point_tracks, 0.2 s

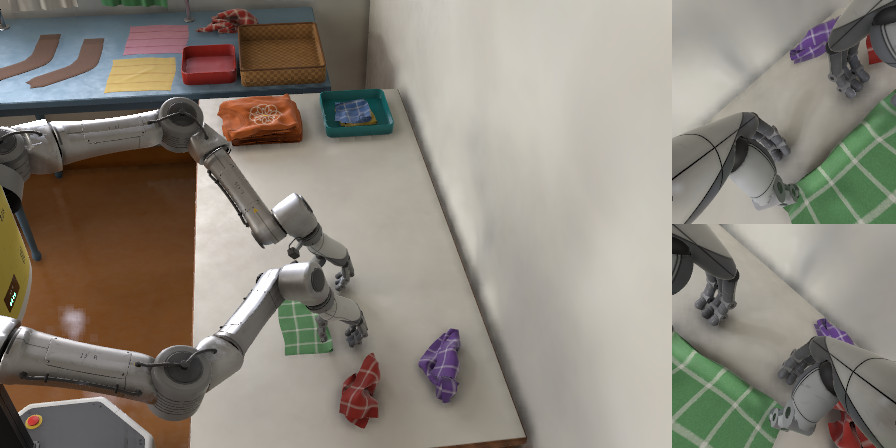R 2 257 1588, -15 75 64, 96 -3 27, 44, tips 14 21 134, 25 80 135, 6 80 135, -11 81 131. L -23 146 1712, -16 73 66, -99 -9 -14, 43, tips 14 -21 134, 25 -80 136, 7 -80 135, -11 -81 132. Base. Camera 1288, 2 -74 -68
0: (344.3, 299.0, 1.511)
1: (322.6, 335.2, 1.580)
2: (349.1, 333.2, 1.597)
3: (0.014, 0.021, 0.134)
4: (0.025, 0.080, 0.135)
5: (0.006, 0.080, 0.135)
6: (-0.011, 0.081, 0.131)
10: (333.7, 247.6, 1.633)
11: (313.4, 280.6, 1.708)
12: (338.4, 282.6, 1.717)
13: (0.014, -0.021, 0.134)
14: (0.025, -0.080, 0.136)
15: (0.007, -0.080, 0.135)
16: (-0.011, -0.081, 0.132)
base: (0.000, 0.000, 0.000)

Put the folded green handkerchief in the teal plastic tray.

0: (346.7, 298.8, 1.513)
1: (325.0, 335.0, 1.581)
2: (351.4, 333.0, 1.598)
3: (0.013, 0.020, 0.134)
10: (336.1, 247.2, 1.633)
11: (315.8, 280.2, 1.709)
12: (340.9, 282.3, 1.717)
13: (0.013, -0.021, 0.134)
